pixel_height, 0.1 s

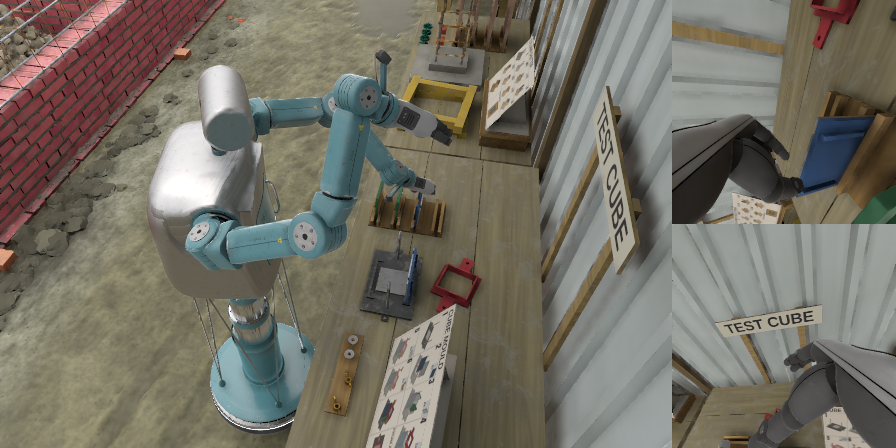R 171 661 899, 25 65 72, 85 21 -48, 96, tips 15 -12 123, 21 106 124, 4 106 125. L 285 1279 1340, 14 76 63, -97 -4 25, 18, tips 15 -24 125, 15 -70 126, 7 -44 74. Base. Camera 1421, -2 73 68, 100 2 0

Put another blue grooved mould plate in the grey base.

R422123760 L421194120499499500501t500500500i500500500m500500499 B500500500
